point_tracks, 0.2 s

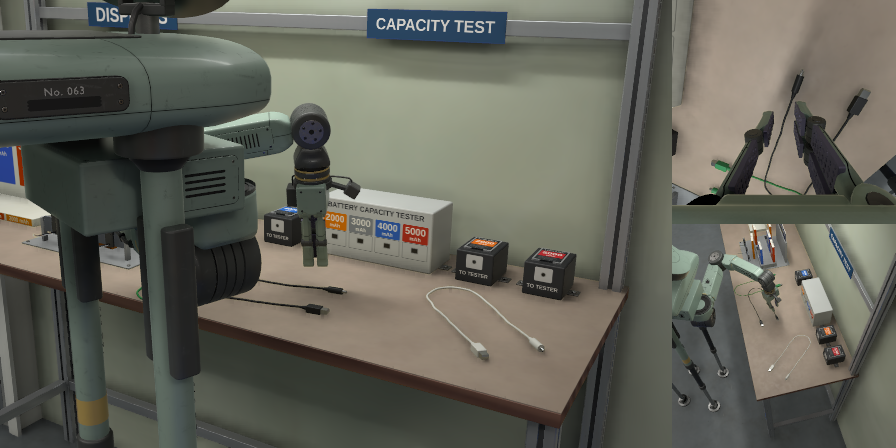R -37 54 1415, 3 91 41, -6 41 -91, 26. Base. Camera 1375, 2 -96 -28
0: (312.2, 192.2, 1.366)
1: (316.2, 246.3, 1.436)
2: (314.1, 257.2, 1.394)
base: (0.000, 0.000, 0.000)

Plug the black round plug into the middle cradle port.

0: (312.7, 195.1, 1.375)
1: (317.2, 251.0, 1.438)
2: (311.5, 260.6, 1.396)
